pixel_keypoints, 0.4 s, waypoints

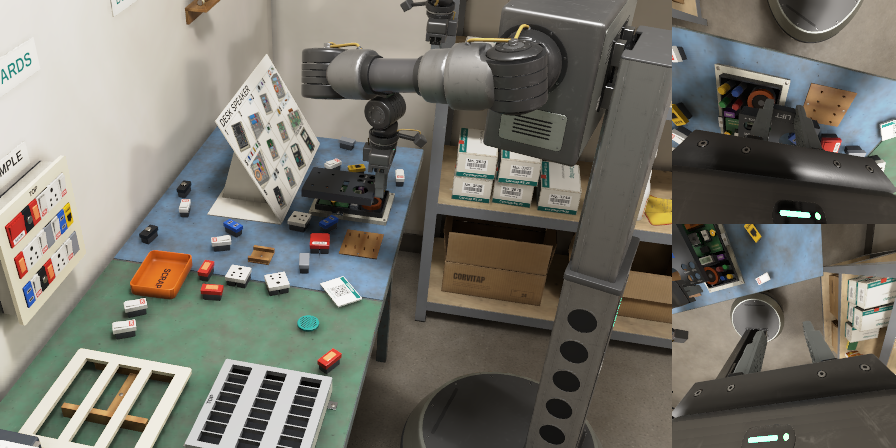R 246 -401 1872, -2 82 57, 22 -55 81, 52. L 108 -85 1805, -1 83 56, -23 54 -81, 29. Base. Camera 1045, 2 -83 -56

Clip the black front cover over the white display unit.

R602188500595267500599251500 L557379533554446538554440525 B500500500
